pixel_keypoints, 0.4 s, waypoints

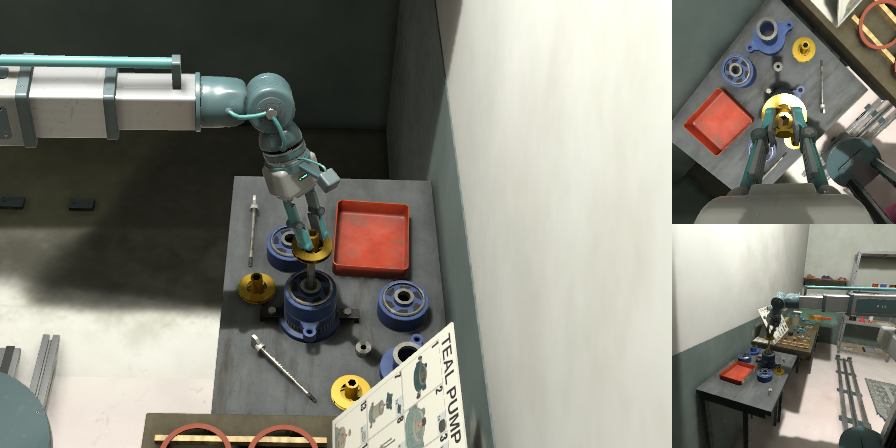R -38 16 1453, 25 84 49, -71 50 -50, 19. Base. Camera 1252, 4 -68 -73

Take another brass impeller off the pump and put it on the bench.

R439428480467524477456534484 B500499500
